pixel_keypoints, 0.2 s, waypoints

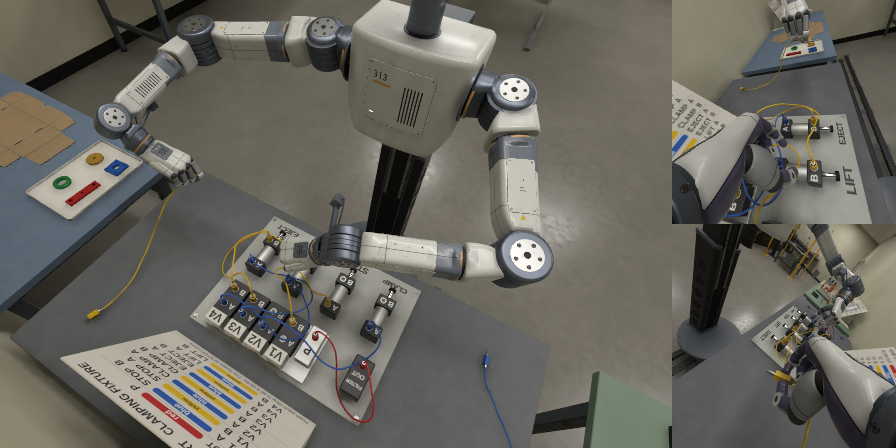R -392 -114 939, 9 57 82, 95 21 -25, 2, tips 18 34 106, 18 57 108, 7 45 63, -10 42 56, -22 41 51. L -89 73 862, -1 25 97, 100 6 0, 21, tips 15 -22 124, 15 -72 125, 6 -44 74, -10 -41 66, -22 -39 59. Base. Camera 897, 3 -57 -82

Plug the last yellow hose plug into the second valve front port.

R330360455348421447353422449t502520487i504481486m500500501r499500500l501500500 L459529490469543492455542491t500500500i500500500m500500500r500500500l501500499 B500500500
